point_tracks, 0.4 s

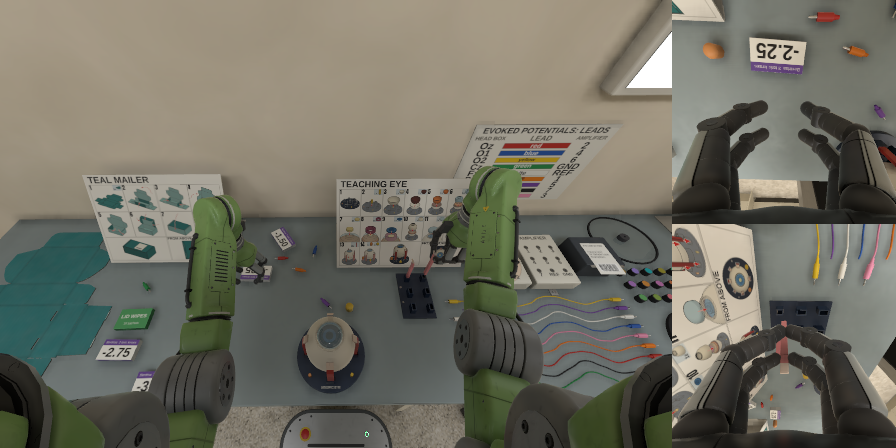R 292 84 729, -12 63 76, 4 77 -63, 0, tips 19 -4 146, 18 8 146, -18 11 146, -18 -11 146. L -248 143 743, 0 64 77, 100 -1 2, 35, tips 18 26 147, 18 -26 147, -18 -26 147, -18 26 146. Base. Head 0 50. Camera 787, 0 -64 -77
0: (462.0, 226.6, 0.638)
1: (439.6, 250.6, 0.736)
2: (441.8, 256.7, 0.723)
3: (0.019, -0.004, 0.146)
4: (0.018, 0.008, 0.146)
5: (-0.018, 0.011, 0.146)
6: (-0.018, -0.011, 0.146)
10: (234.5, 249.8, 0.651)
11: (256.7, 273.7, 0.743)
12: (236.9, 274.0, 0.743)
13: (0.018, 0.026, 0.147)
14: (0.018, -0.026, 0.147)
15: (-0.018, -0.026, 0.147)
16: (-0.018, 0.026, 0.146)
base: (0.000, 0.000, 0.000)
head: (0.001, 0.873)

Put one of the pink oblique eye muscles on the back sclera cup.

0: (434.4, 228.8, 0.599)
1: (413.6, 256.0, 0.693)
2: (417.6, 262.2, 0.681)
3: (0.019, -0.001, 0.145)
4: (0.018, 0.004, 0.144)
5: (-0.018, 0.006, 0.145)
6: (-0.018, -0.006, 0.145)
10: (234.3, 250.1, 0.650)
11: (256.5, 273.9, 0.743)
12: (236.7, 274.2, 0.742)
13: (0.018, 0.025, 0.147)
15: (-0.018, -0.025, 0.147)
16: (-0.018, 0.025, 0.146)
head: (-0.002, 0.873)
